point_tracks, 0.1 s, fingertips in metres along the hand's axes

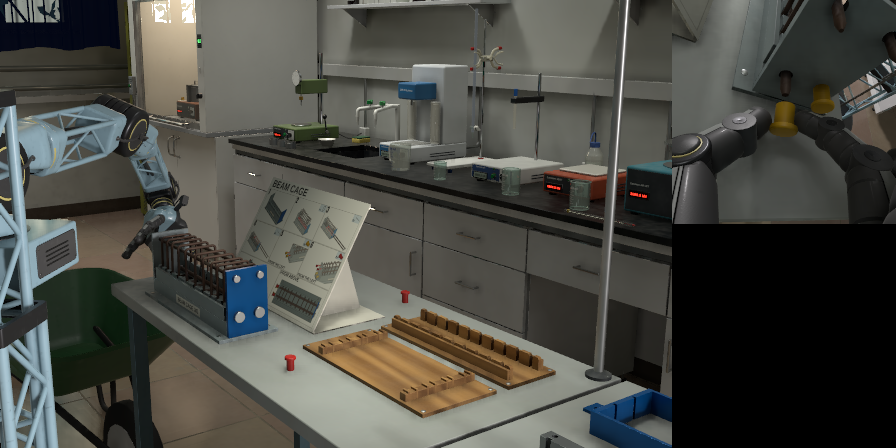R -421 90 2136, 26 69 -67, -75 -29 -59, 19, tips 0 -23 176, 30 111 168, 0 19 179, -30 111 167. Base. Camera 621, 0 -97 -23
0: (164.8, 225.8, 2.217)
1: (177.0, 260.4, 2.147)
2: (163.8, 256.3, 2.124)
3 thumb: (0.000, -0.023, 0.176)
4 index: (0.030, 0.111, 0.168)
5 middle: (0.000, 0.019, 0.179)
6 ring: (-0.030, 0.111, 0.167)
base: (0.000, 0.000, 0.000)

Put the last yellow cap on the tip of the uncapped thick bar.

0: (164.6, 225.8, 2.213)
1: (174.9, 260.0, 2.140)
2: (166.7, 257.5, 2.126)
3 thumb: (0.000, -0.020, 0.175)
4 index: (0.030, 0.112, 0.167)
5 middle: (0.000, 0.015, 0.177)
